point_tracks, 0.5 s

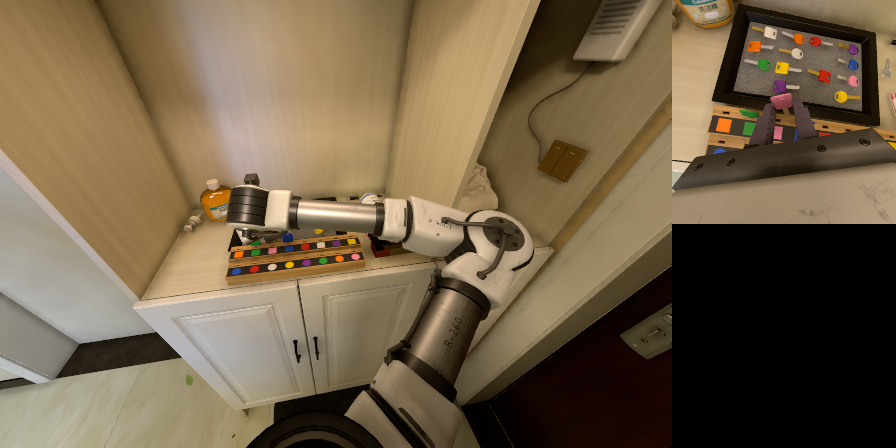R -166 12 577, -13 16 98, 86 -47 19, 26. Base. Head -12 38. Camera 456, 0 -79 -61
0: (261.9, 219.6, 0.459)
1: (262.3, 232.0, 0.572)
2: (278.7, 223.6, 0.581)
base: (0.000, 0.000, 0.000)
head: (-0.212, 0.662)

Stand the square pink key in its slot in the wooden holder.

0: (259.5, 238.6, 0.444)
1: (264.4, 232.9, 0.561)
2: (272.5, 231.3, 0.564)
head: (-0.213, 0.662)
